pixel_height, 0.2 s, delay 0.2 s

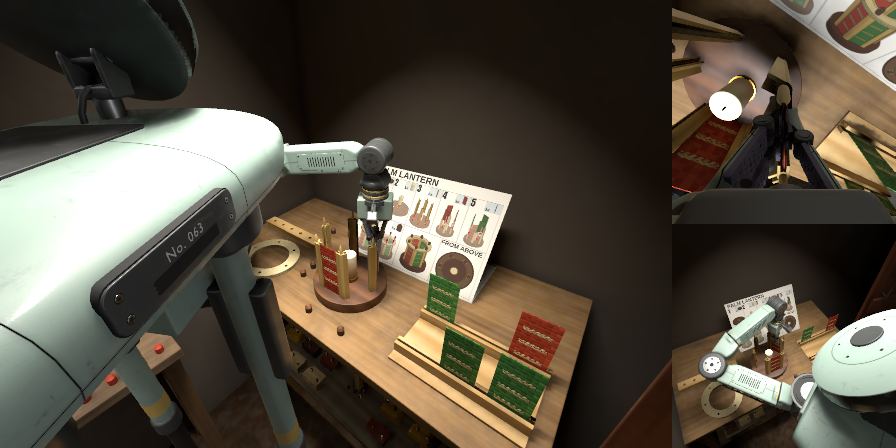R 74 479 664, 0 100 0, 98 0 -22, 3. Base. Camera 631, -3 52 85, 100 7 0

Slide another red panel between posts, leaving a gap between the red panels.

R375245151500500500511 B500500500
